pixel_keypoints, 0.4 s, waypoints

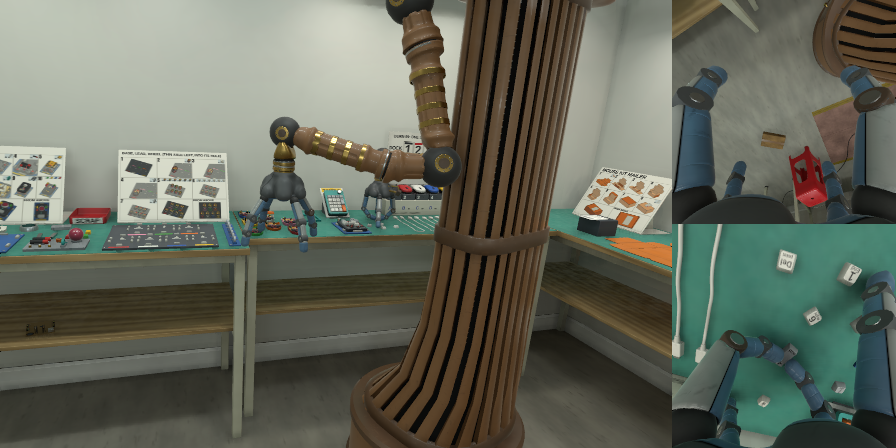R 187 -19 2097, -6 97 24, -100 -8 5, 9, tips 0 -14 163, 135 0 167, 0 15 164, -135 0 167. L -153 32 1292, -7 97 25, 78 -10 62, 195, tips 0 110 179, 110 0 179, 0 -110 179, -110 0 179. Base. Camera 1276, 7 -97 -25

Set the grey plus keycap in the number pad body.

R542448496541488496538487496t500503497i500500500m500494496r504500502 L446452500 B500500500
